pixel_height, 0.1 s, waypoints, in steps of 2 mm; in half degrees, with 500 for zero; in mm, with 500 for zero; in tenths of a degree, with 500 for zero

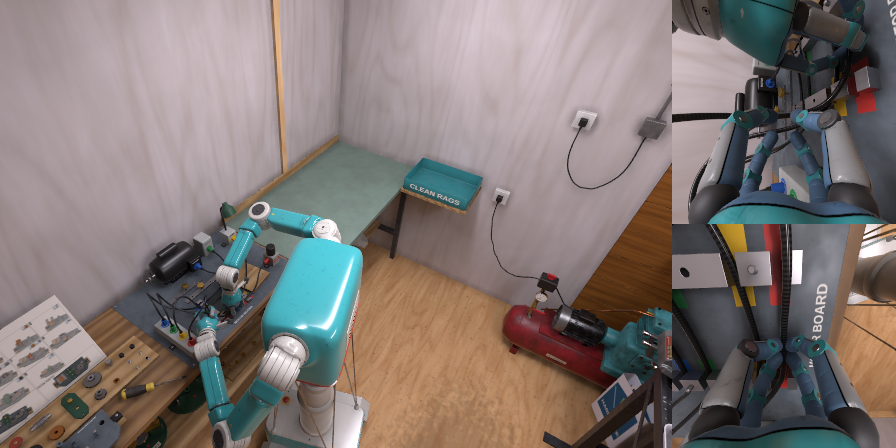R -377 1341 987, -1 100 0, 18 0 -98, 9, tips 0 -11 123, 11 0 123, 0 11 124, -11 0 123. L -459 1275 920, -27 27 92, 85 52 9, 24, tips 0 19 123, 18 0 123, 0 -19 123, -18 0 123. Base. Camera 2226, 2 65 76, 100 -4 0

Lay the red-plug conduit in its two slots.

R233308442500500500491t500511494i484500491m500482491r516500492 L207310473498499496501t500501499i500500501m500499499r500500500 B500500500
